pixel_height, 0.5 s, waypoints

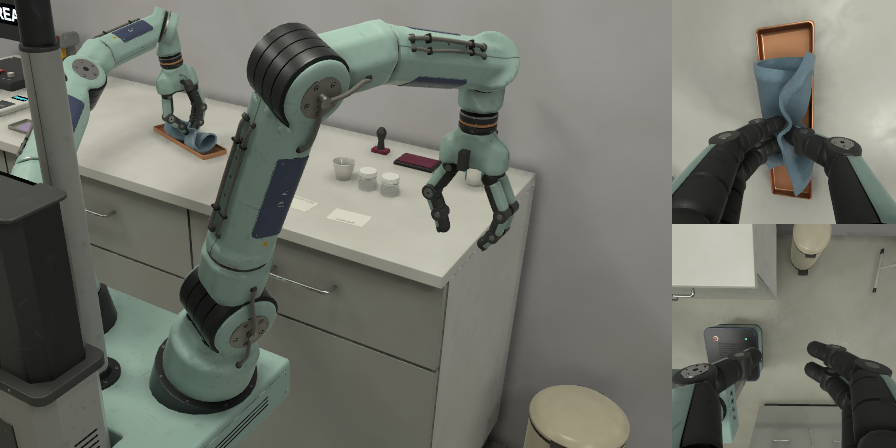R 230 584 1107, 0 100 0, 83 0 -55, 58, tips 0 -41 177, 15 39 178, -15 39 178. L -388 718 1926, 14 98 12, -75 18 -64, 0, tips 0 10 177, 15 -8 178, -15 -13 179. Camera 766, 1 46 89, 100 -2 0

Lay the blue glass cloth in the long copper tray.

R465227182500500500501t500500500i500500500m500500500 L189122054509502489510t500507499i500492500m500500498
